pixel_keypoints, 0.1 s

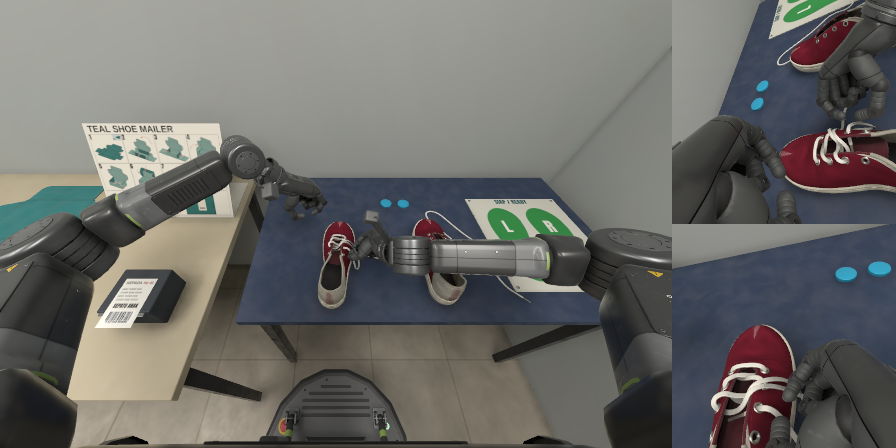R 43 76 629, -67 42 61, 36 -53 77, 6, tips 18 32 107, 18 62 108, 6 44 74, -9 40 66, -22 39 60. L -73 -19 591, 4 71 70, -88 35 -31, 4, tips 17 -33 106, 18 -62 108, 6 -43 74, -10 -41 66, -21 -39 60. Base. Head 0 46. Camera 601, 0 -65 -76

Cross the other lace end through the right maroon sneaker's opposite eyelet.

R546517509512544514513537503t500501500i500500500m500500500r500499499l500500499 L465430500466491498477485502t500500500i500500500m500500499l500500500 B500500500
